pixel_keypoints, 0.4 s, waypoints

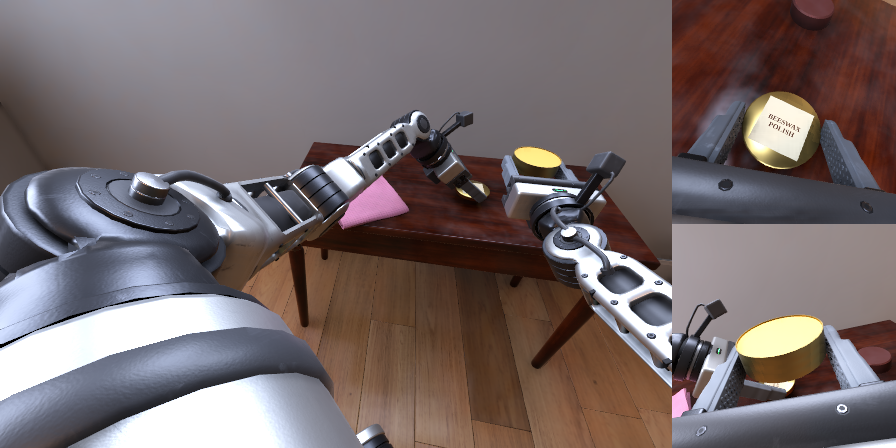R 328 -96 533, 20 -64 74, 98 13 -15, 69. L 303 -85 709, 77 46 45, 5 65 -76, 71. Camera 900, 0 -75 -66

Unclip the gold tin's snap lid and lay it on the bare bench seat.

R716479500669409498720417501 L599409518639468524625436512
